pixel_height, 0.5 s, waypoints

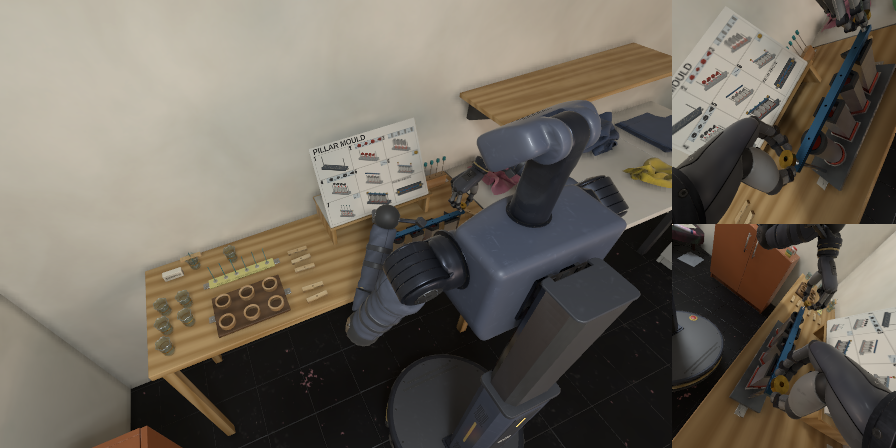R 377 927 942, 0 100 -2, -93 -1 -38, 21, tips 15 26 124, 24 62 125, 6 63 125, -10 43 56, -22 42 51. L 96 927 828, -9 99 5, -14 4 -99, 21, tips 15 -29 124, 23 -65 125, 7 -65 124, -10 -43 56, -22 -42 51. Base. Camera 1097, -6 72 69, 100 8 0

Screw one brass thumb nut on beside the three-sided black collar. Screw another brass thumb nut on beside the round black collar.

R461204168500500500485t501516496i498491497m500493497r500500500l501500500 L385232168500500500485t502476491i498514495m499511496r500501500l500500500 B500500500
